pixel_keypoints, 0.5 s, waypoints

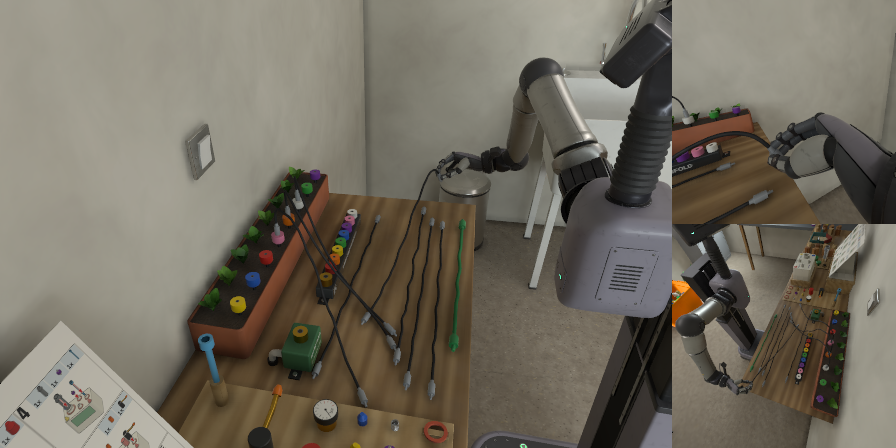R 298 -140 1438, -79 61 0, -48 -63 61, 6, tips 12 30 104, 21 48 105, 5 50 105, -8 36 47. Base. Camera 808, -5 -83 -56

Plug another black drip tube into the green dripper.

R596376506560405502557400499t503520492i497490496m499489495r500500500 B500500500
